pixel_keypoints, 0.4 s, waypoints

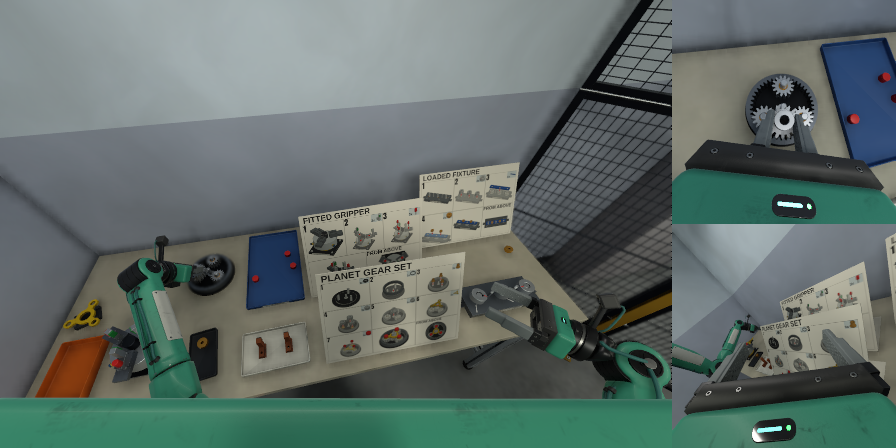R 342 162 530, -79 -39 48, 58 -23 78, 110. L -476 150 836, 9 9 99, 99 11 -10, 27. Base. Camera 833, 0 -67 -75

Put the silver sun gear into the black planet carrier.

R726662499655635499660592499 L338560527366556525360556521 B500500500
